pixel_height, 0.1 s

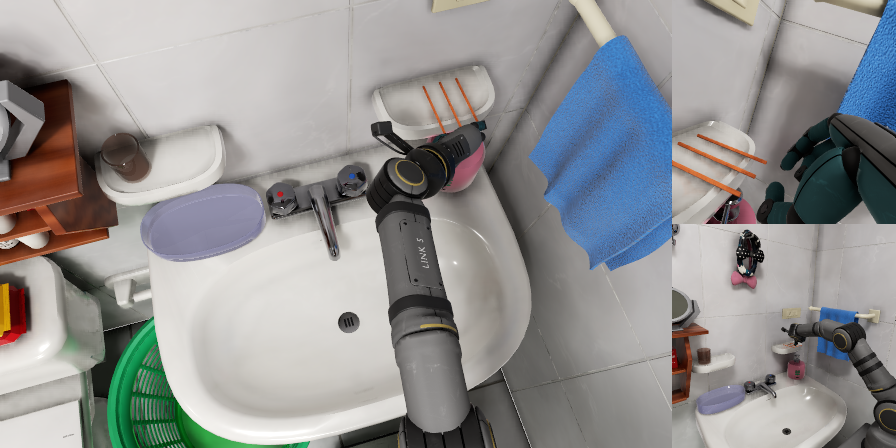R 180 718 431, 9 82 56, 91 -30 29, 7, tips 15 25 91, 15 53 91, 5 37 63. Camera 966, -1 93 37, 100 1 0

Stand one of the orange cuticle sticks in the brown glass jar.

R454135245499501499500t499500500i500500500m500500500
